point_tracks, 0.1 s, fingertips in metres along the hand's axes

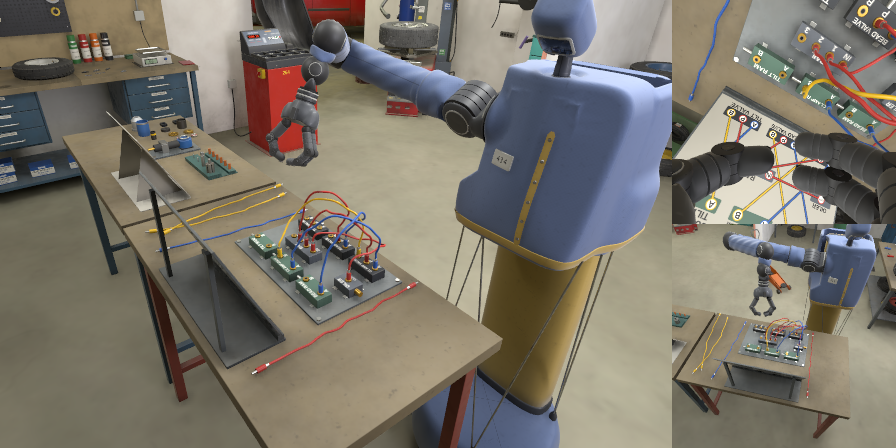R -142 -173 1301, -32 93 18, 87 37 -32, 15, tips 0 -20 159, 15 18 160, -15 18 160. Base. Camera 830, 1 -86 -51
0: (297.9, 120.7, 1.279)
1: (279.6, 159.7, 1.307)
2: (290.1, 163.8, 1.296)
3 thumb: (0.000, -0.020, 0.159)
4 index: (0.015, 0.018, 0.160)
5 middle: (-0.015, 0.018, 0.160)
base: (0.000, 0.000, 0.000)

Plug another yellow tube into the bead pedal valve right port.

0: (299.1, 122.4, 1.275)
1: (277.0, 159.5, 1.301)
2: (288.1, 164.7, 1.299)
